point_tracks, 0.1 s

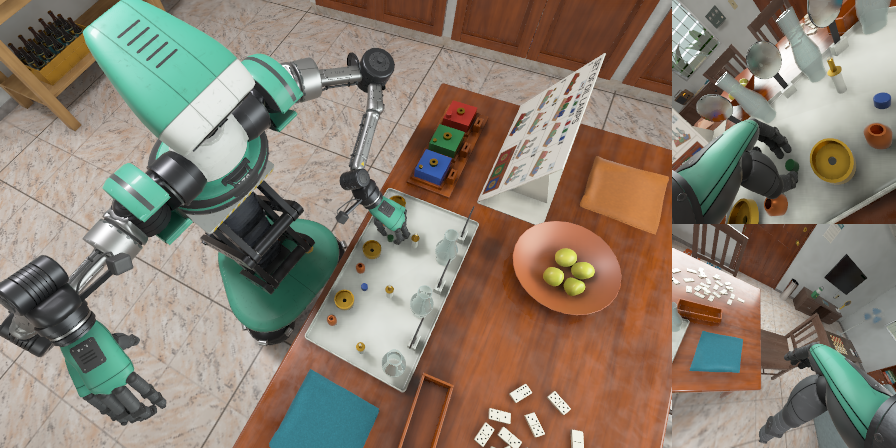R -309 239 657, 10 47 88, 53 73 -44, 96, tips 15 -12 123, 21 106 124, 4 106 125, -13 107 122, -28 104 102. L 158 33 1172, 16 49 86, -84 -40 38, 28, tips 16 -26 125, 24 -69 125, 6 -68 126, -10 -40 66, -21 -39 60. Base. Camera 1092, -10 -47 -88
0: (98.4, 357.5, 0.552)
1: (132.7, 340.0, 0.683)
2: (155.5, 403.8, 0.631)
3: (0.015, -0.012, 0.123)
4: (0.021, 0.106, 0.124)
5: (0.004, 0.106, 0.125)
6: (-0.013, 0.107, 0.122)
7: (-0.028, 0.104, 0.102)
10: (387.9, 213.6, 1.069)
11: (382.5, 231.3, 1.181)
12: (397.2, 238.0, 1.163)
13: (0.016, -0.026, 0.125)
14: (0.024, -0.069, 0.125)
15: (0.006, -0.068, 0.126)
16: (-0.010, -0.040, 0.066)
17: (-0.021, -0.039, 0.060)
base: (0.000, 0.000, 0.000)

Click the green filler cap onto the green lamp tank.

0: (98.3, 357.4, 0.552)
1: (132.6, 340.0, 0.683)
2: (155.4, 403.7, 0.631)
10: (387.8, 215.1, 1.076)
11: (383.9, 233.3, 1.187)
12: (395.6, 238.7, 1.172)
13: (0.015, -0.031, 0.125)
14: (0.024, -0.063, 0.125)
15: (0.006, -0.062, 0.126)
16: (-0.010, -0.040, 0.065)
